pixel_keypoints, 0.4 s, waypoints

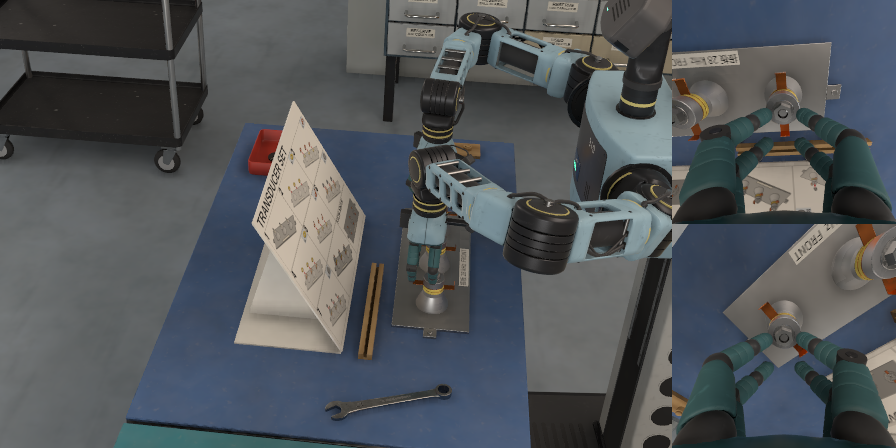R 195 -61 1962, -1 82 58, -71 40 -58, 24, tips 18 -19 131, 19 20 131, -19 20 131, -19 -20 131. L 159 83 1758, -2 82 58, -19 57 -80, 24, tips 19 20 131, 19 -20 131, -19 -20 131, -19 20 131. Base. Camera 1164, 2 -82 -58

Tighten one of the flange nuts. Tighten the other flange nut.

R599378500599449498589458501t501505500i500494499m500495500r500505500 L591486500585575502587558498t500495500i500504500m500505500r500496500 B500500500
